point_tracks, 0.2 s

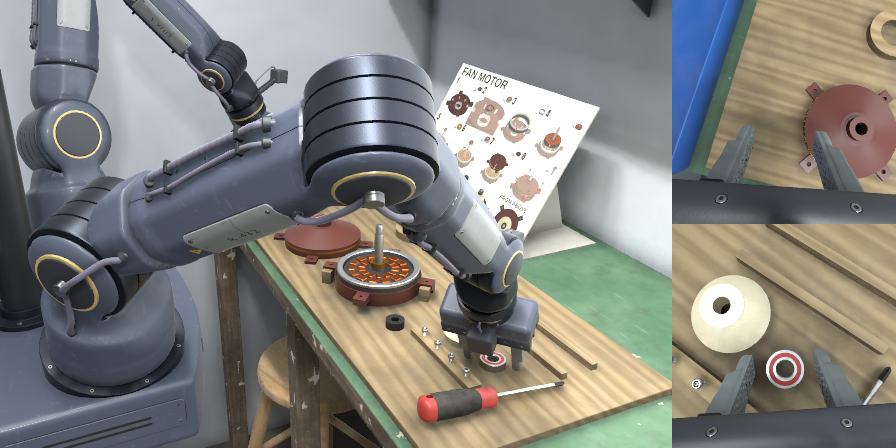R 210 174 933, 22 63 75, 90 17 -41, 54. L -103 -108 1308, 40 70 60, 55 34 -76, 54. Base. Camera 568, 0 -91 -41
0: (486.8, 304.7, 0.843)
1: (465.1, 346.3, 0.948)
2: (519.9, 360.2, 0.918)
10: (249.8, 114.5, 1.237)
11: (289.9, 170.6, 1.280)
12: (270.5, 159.8, 1.337)
base: (0.000, 0.000, 0.000)

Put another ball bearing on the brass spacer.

0: (486.8, 305.2, 0.843)
1: (479.6, 350.4, 0.940)
2: (504.8, 356.8, 0.926)
10: (249.9, 114.5, 1.237)
11: (289.9, 170.6, 1.280)
12: (270.5, 159.8, 1.337)
